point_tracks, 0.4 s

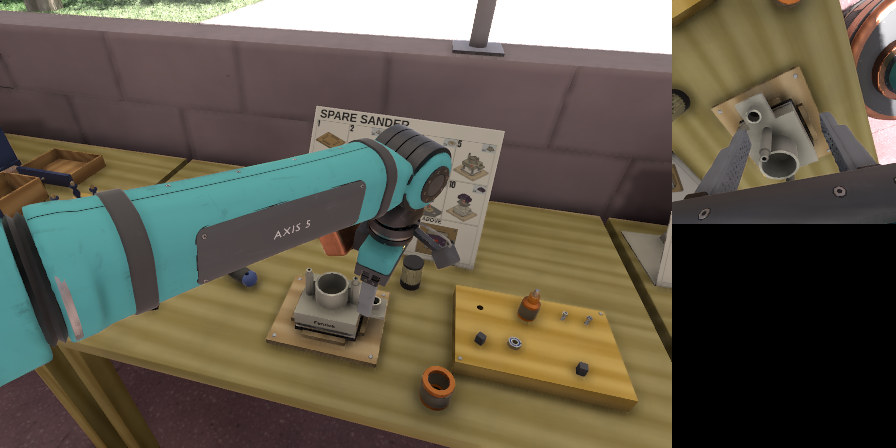R 61 104 611, -11 77 62, -45 52 -73, 70. Camera 1434, 1 -80 -60
0: (389.1, 231.2, 0.536)
1: (384.1, 271.5, 0.644)
2: (362.5, 308.7, 0.578)

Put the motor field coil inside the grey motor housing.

0: (452.3, 303.9, 0.505)
1: (451.6, 339.6, 0.604)
2: (419.4, 378.4, 0.551)
